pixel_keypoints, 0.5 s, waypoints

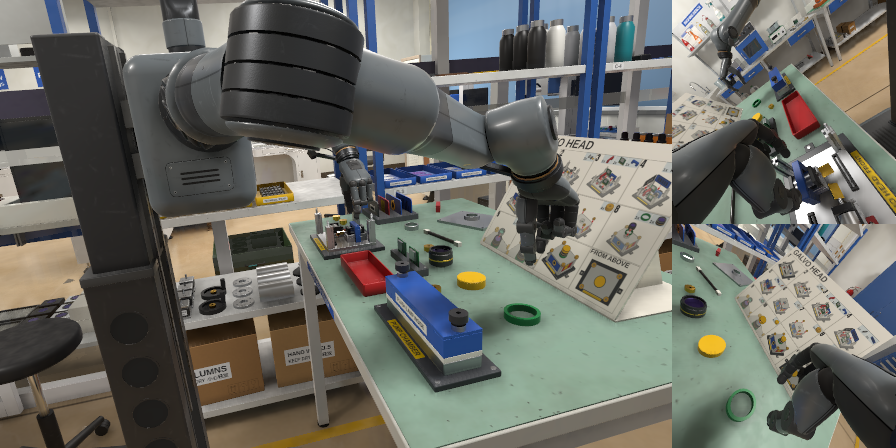R 318 40 655, 8 96 27, 76 -23 61, 23, tips 17 19 124, 26 73 125, 6 44 75, -13 40 67. L 50 -36 1113, 8 96 27, -37 -22 90, 27, tips 17 -17 123, 26 -77 125, 6 -44 75, -13 -40 67. Base. Camera 377, -8 -96 -28

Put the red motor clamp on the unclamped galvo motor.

R705424500695542502705533498t500500500i500500500m500500499r500500500 L519392500516456506528462494t500513500i501488500m500500500r500500500 B500500500
